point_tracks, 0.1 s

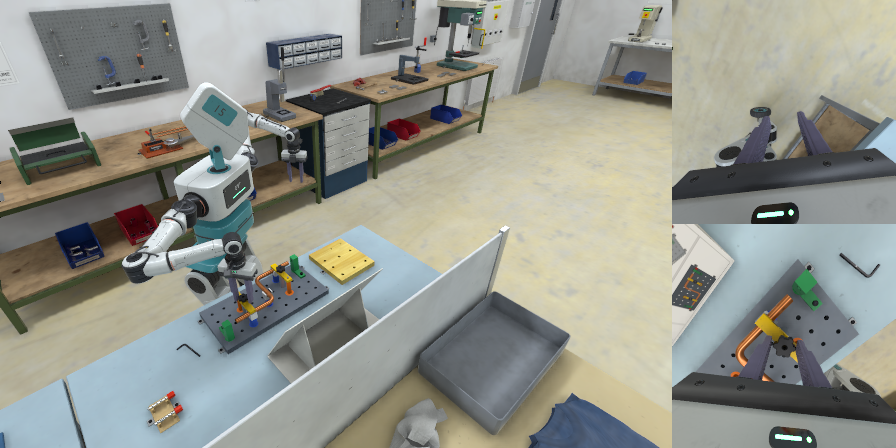R -348 279 1430, 1 83 56, -98 -11 19, 45. L -220 -245 2096, 2 83 56, 99 7 -13, 50. Base. Camera 1147, -2 -83 -56
0: (237.7, 273.0, 1.362)
1: (250.8, 298.3, 1.423)
2: (234.7, 295.7, 1.436)
10: (293.6, 158.6, 2.029)
11: (301.5, 179.0, 2.091)
12: (289.1, 178.4, 2.101)
base: (0.000, 0.000, 0.000)

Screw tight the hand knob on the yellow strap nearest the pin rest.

0: (237.8, 273.1, 1.362)
1: (251.5, 295.2, 1.437)
2: (233.9, 298.9, 1.422)
10: (293.6, 158.6, 2.029)
11: (301.5, 179.0, 2.091)
12: (289.2, 178.4, 2.101)
